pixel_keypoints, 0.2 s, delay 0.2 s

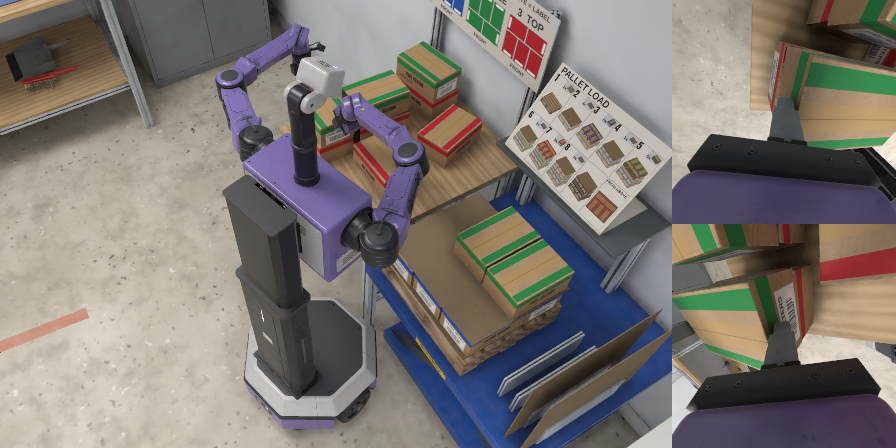R 13 -334 2163, -23 18 96, 44 90 -7, 0. L -103 -495 2282, 13 73 67, 48 54 -69, 0. Base. Camera 1705, -2 -60 -80

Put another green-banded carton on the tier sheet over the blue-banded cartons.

R510331494500345494503353494 L466249493474296491470292494 B500500500
